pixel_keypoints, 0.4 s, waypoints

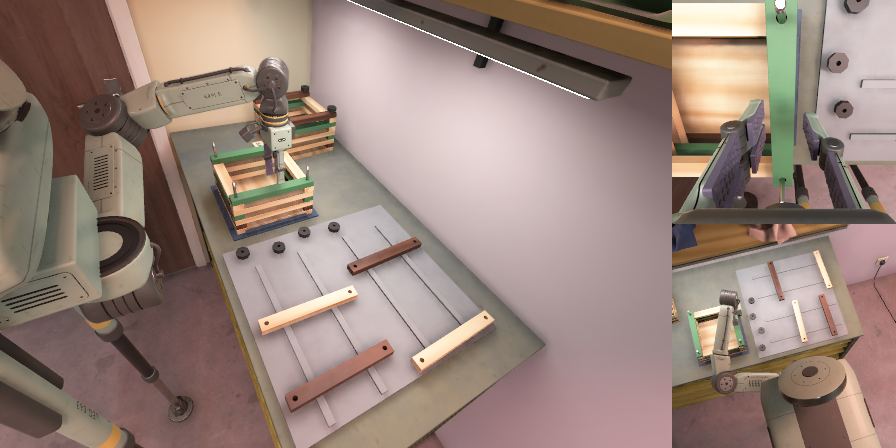R -159 -139 836, -10 72 69, 48 64 -60, 38. Base. Camera 674, 10 -72 -69

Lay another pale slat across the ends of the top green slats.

R447362402443419414452438410 B500500500
